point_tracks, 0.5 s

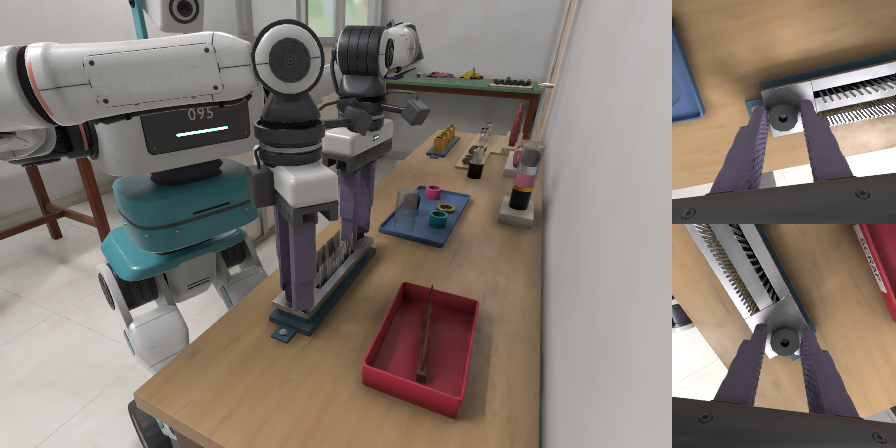R -49 80 455, -2 89 45, 44 41 -80, 34. L 32 8 598, -2 89 45, -52 38 -77, 33. Base. Camera 326, 2 -89 -45
0: (291.7, 197.5, 0.400)
1: (287.8, 276.4, 0.476)
2: (303.6, 300.6, 0.434)
10: (358.3, 155.6, 0.543)
11: (346.6, 234.8, 0.577)
12: (362.3, 222.0, 0.618)
base: (0.000, 0.000, 0.000)

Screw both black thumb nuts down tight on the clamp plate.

0: (291.3, 197.8, 0.400)
1: (273.3, 288.3, 0.454)
2: (317.2, 287.7, 0.456)
10: (358.4, 155.1, 0.543)
11: (365.5, 234.4, 0.578)
12: (345.3, 221.7, 0.616)
